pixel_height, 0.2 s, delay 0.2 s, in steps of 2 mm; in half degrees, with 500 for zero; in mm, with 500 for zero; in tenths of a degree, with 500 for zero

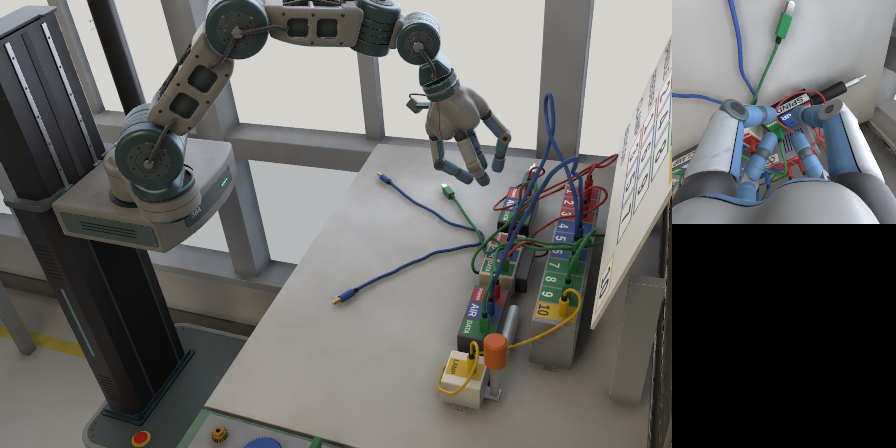R 176 666 1031, 36 92 -11, 93 -37 -7, 34, tips 0 -27 157, 26 0 158, 0 26 158, -27 0 158. Base. Camera 1634, -7 59 81, 99 12 0

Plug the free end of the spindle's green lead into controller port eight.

R465162481518525516501t500500500i500500500m500499500r500500500
